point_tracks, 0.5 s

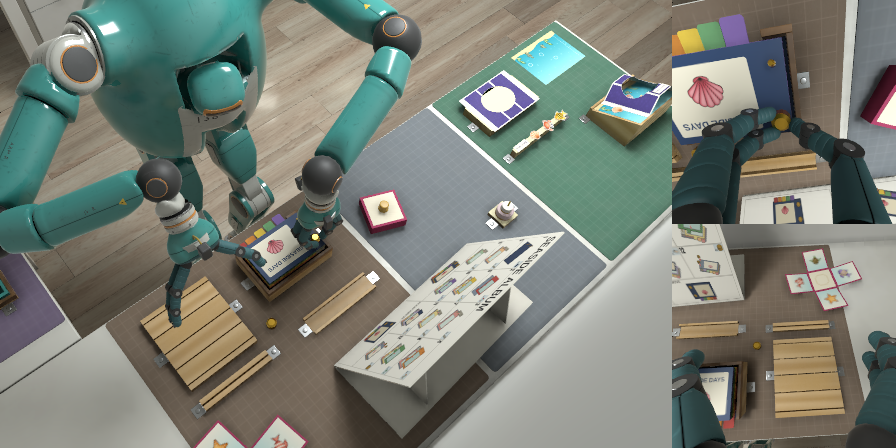R -208 124 1093, 34 83 44, -77 52 -38, 126, tips 0 -93 133, 12 92 135, -12 91 135. L -40 28 1296, -6 49 87, 87 -39 29, 10, tips 0 13 144, 12 -16 146, -12 -11 145. Base. Camera 2016, 6 -49 -87
0: (189.5, 237.1, 1.040)
1: (252.5, 269.4, 1.121)
2: (184.4, 315.1, 1.065)
3: (0.000, -0.093, 0.133)
4: (0.012, 0.092, 0.135)
5: (-0.012, 0.091, 0.135)
10: (318.5, 207.1, 1.192)
11: (322.3, 233.2, 1.300)
12: (310.0, 238.8, 1.292)
13: (0.000, 0.013, 0.144)
14: (0.012, -0.016, 0.146)
15: (-0.012, -0.011, 0.145)
base: (0.000, 0.000, 0.000)

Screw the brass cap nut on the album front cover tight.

0: (189.7, 237.2, 1.040)
1: (252.6, 269.5, 1.121)
2: (184.5, 315.2, 1.066)
10: (318.3, 208.2, 1.190)
11: (320.2, 239.0, 1.293)
12: (311.7, 234.8, 1.296)
13: (0.000, 0.000, 0.138)
14: (0.012, -0.001, 0.140)
15: (-0.012, -0.004, 0.142)
